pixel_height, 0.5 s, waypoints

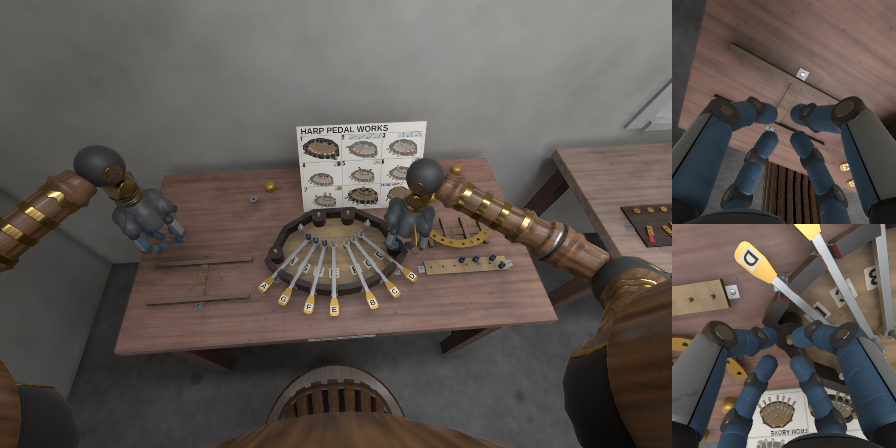R 195 803 446, 0 100 1, -66 -1 75, 28, tips 0 -24 179, 24 0 179, 0 24 179, -24 0 179. L -459 737 413, 0 100 0, 22 0 98, 27, tips 0 23 179, 23 0 179, 0 -23 178, -24 0 179. Base. Head -4 58. Camera 934, 0 85 53, 100 0 0

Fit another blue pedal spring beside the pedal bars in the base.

R460244114499488499501t500500500i500500500m500500500r500500500 L167236198500500500501t500499500i500500499m500500500r501500500 B500500500
